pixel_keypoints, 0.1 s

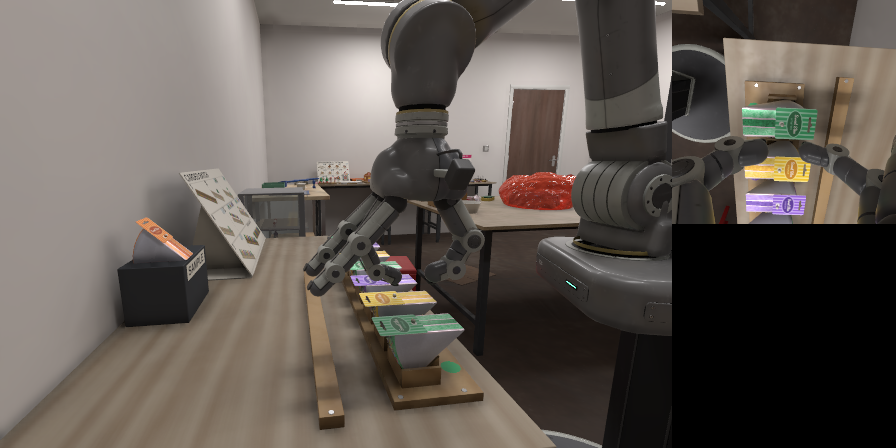R 98 71 423, -1 98 19, -99 2 -13, 30, tips 0 -28 158, 30 123 159, 0 26 161, -30 125 157. Base. Camera 1071, -1 -98 -19

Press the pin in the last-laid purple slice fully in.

R583383493599527494557529493t500500500i500503498m500500500r500500500 B500500500
